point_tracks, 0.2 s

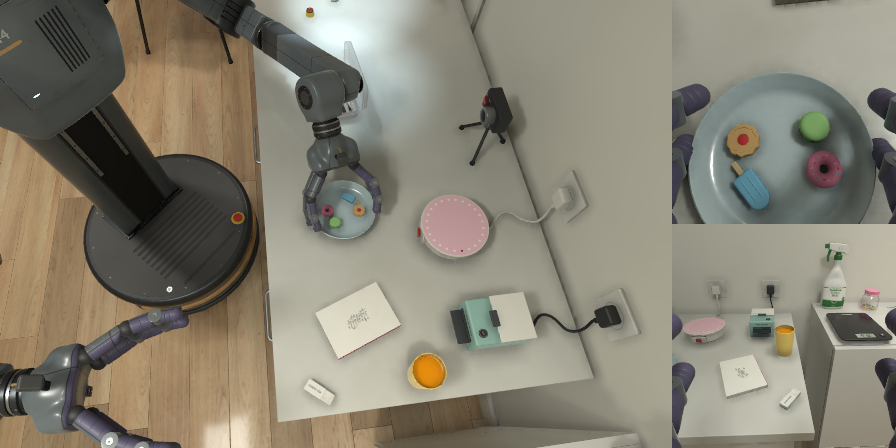R -231 217 599, 99 -4 12, 9 89 -44, 151, tips 22 -87 176, 22 87 176, -22 87 176, -22 -87 176. L 22 -28 978, 21 90 38, -95 29 -14, 121, tips 22 74 177, 22 -66 177, -22 -82 176, -22 82 176. Camera 1664, 1 -41 -91
0: (77.0, 386.4, 0.584)
1: (173.5, 318.1, 0.636)
2: (163.4, 448.5, 0.561)
3: (0.022, -0.087, 0.176)
4: (0.022, 0.087, 0.176)
5: (-0.022, 0.087, 0.176)
6: (-0.022, -0.087, 0.176)
10: (333.2, 160.3, 0.932)
11: (315.1, 219.6, 0.968)
12: (373.6, 202.2, 0.988)
13: (0.022, 0.074, 0.177)
14: (0.022, -0.066, 0.177)
15: (-0.022, -0.082, 0.176)
16: (-0.022, 0.082, 0.176)

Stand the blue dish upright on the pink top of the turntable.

0: (77.0, 386.3, 0.584)
1: (173.6, 318.0, 0.636)
2: (163.4, 448.5, 0.561)
10: (333.3, 159.9, 0.931)
11: (321.7, 217.4, 0.969)
12: (367.4, 203.8, 0.984)
13: (0.022, 0.063, 0.179)
14: (0.022, -0.045, 0.177)
15: (-0.022, -0.057, 0.181)
16: (-0.022, 0.057, 0.180)
